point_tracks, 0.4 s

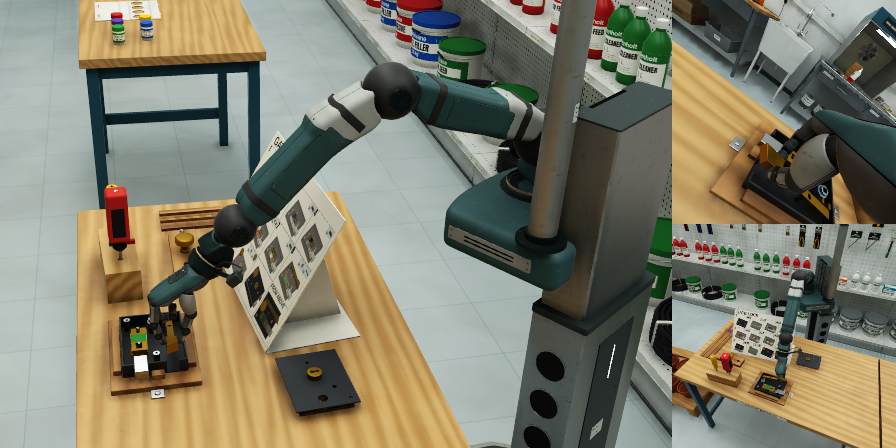R -295 203 1687, -5 92 38, -98 3 -20, 6, tips 16 33 124, 16 61 125, 6 45 63. Base. Camera 1080, 3 -87 -48
0: (169.7, 275.8, 1.641)
1: (177.9, 335.8, 1.689)
2: (163.4, 336.6, 1.684)
3: (0.016, 0.033, 0.124)
4: (0.016, 0.061, 0.125)
5: (0.006, 0.045, 0.063)
base: (0.000, 0.000, 0.000)

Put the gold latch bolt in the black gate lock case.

0: (169.8, 276.5, 1.642)
1: (176.5, 336.5, 1.690)
2: (165.2, 337.0, 1.686)
3: (0.019, 0.063, 0.110)
4: (0.022, 0.031, 0.111)
